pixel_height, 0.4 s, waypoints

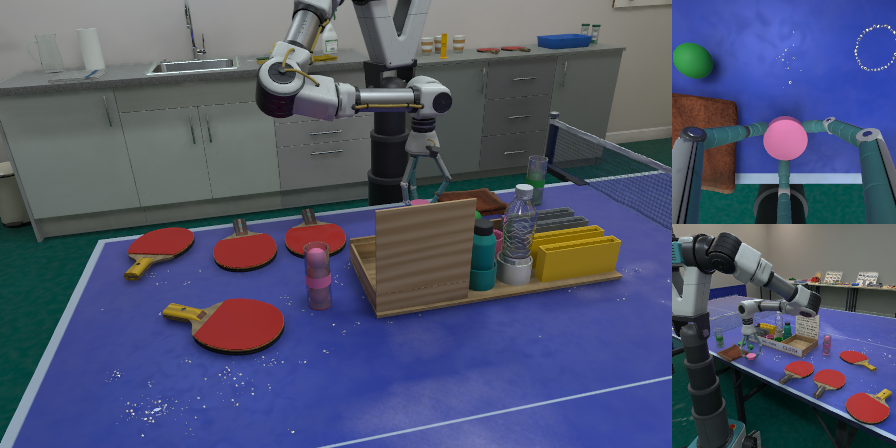R 202 544 1209, 0 100 0, -95 0 31, 48, tips 0 -28 197, 27 16 199, -27 16 199. Base. Camera 576, -2 44 90, 100 4 0

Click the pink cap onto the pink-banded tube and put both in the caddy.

R407200074500500500485t500536487i451472476m549472476 B500500500
